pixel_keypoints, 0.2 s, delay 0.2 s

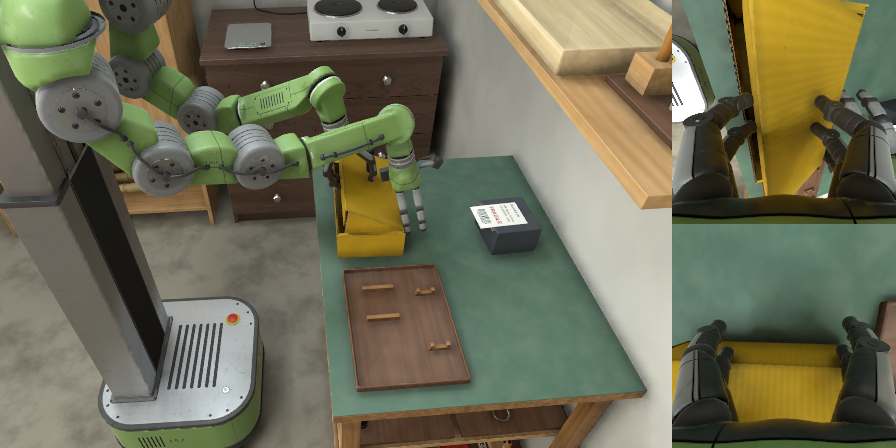R 181 -45 1252, 23 65 73, 7 73 -68, 126, tips 18 -73 147, 18 73 147, -18 73 146, -18 -73 147. L 44 -118 1273, 28 69 67, 96 -23 -16, 67, tips 18 41 146, 18 -41 147, -18 -41 147, -18 42 146. Base. Camera 894, 0 -73 -68

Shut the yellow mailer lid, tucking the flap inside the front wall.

R566418500568441500577504500t500500500i500499500m500500500r500499500 L503375505527429508498437503t500500501i500501500m500501500r500500500 B500500500
